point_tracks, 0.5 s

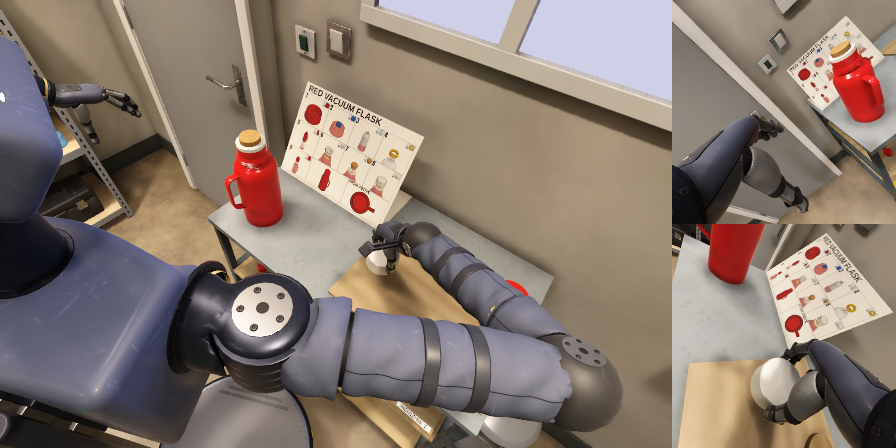R 119 76 848, -3 63 78, -20 -77 61, 71, tips 15 5 125, 24 91 125, 6 92 125, -10 41 58, -21 40 53. L -549 -245 855, 16 48 86, -73 65 -23, 96, tips 15 12 123, 21 -106 124, 4 -106 125, -13 -107 122, -28 -104 102. Camera 817, 3 -63 -78
0: (390.7, 223.4, 0.755)
1: (388.5, 269.5, 0.821)
2: (377.8, 239.2, 0.876)
3: (0.015, 0.005, 0.125)
4: (0.024, 0.091, 0.125)
5: (0.006, 0.092, 0.125)
6: (-0.010, 0.041, 0.058)
7: (-0.021, 0.040, 0.053)
10: (75.8, 85.1, 0.752)
11: (94.3, 138.7, 0.842)
12: (134.8, 111.5, 0.868)
13: (0.015, 0.012, 0.123)
14: (0.021, -0.106, 0.124)
15: (0.004, -0.106, 0.125)
16: (-0.013, -0.107, 0.122)
17: (-0.028, -0.104, 0.102)

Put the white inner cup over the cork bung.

0: (362.4, 179.5, 0.715)
1: (361.7, 229.3, 0.784)
2: (353.7, 204.8, 0.831)
3: (0.016, 0.023, 0.124)
4: (0.023, 0.082, 0.126)
5: (0.006, 0.085, 0.124)
6: (-0.010, 0.042, 0.056)
7: (-0.021, 0.041, 0.051)
10: (75.9, 85.1, 0.752)
11: (94.4, 138.7, 0.843)
12: (134.9, 111.4, 0.869)
